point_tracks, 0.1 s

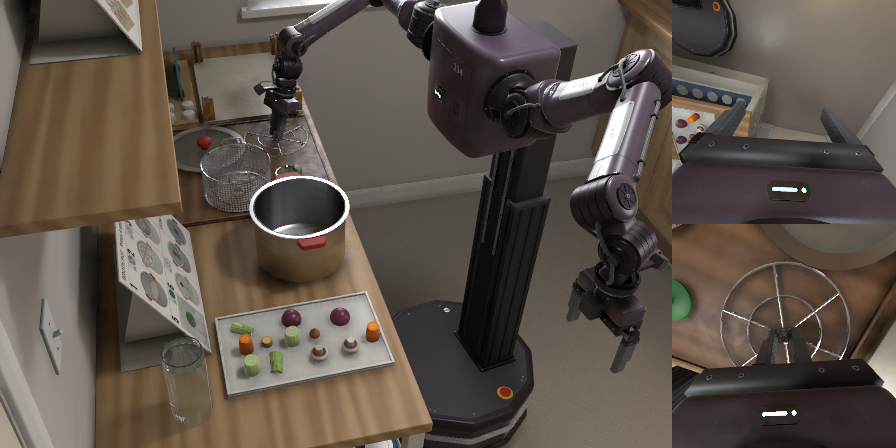R -179 -275 2234, -20 85 49, -64 -49 59, 21. L 434 193 1242, -1 76 65, 37 60 -71, 110. Base. Camera 1263, 1 -77 -64
0: (282.2, 94.4, 2.175)
1: (279.6, 134.4, 2.223)
2: (271.5, 128.7, 2.246)
10: (611.7, 287.3, 1.165)
11: (619.1, 366.7, 1.196)
12: (570.9, 311.4, 1.288)
base: (0.000, 0.000, 0.000)

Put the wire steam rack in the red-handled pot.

0: (282.1, 90.7, 2.167)
1: (277.5, 129.5, 2.220)
2: (273.4, 126.7, 2.232)
10: (611.7, 287.3, 1.165)
11: (619.1, 366.7, 1.196)
12: (570.8, 311.4, 1.288)
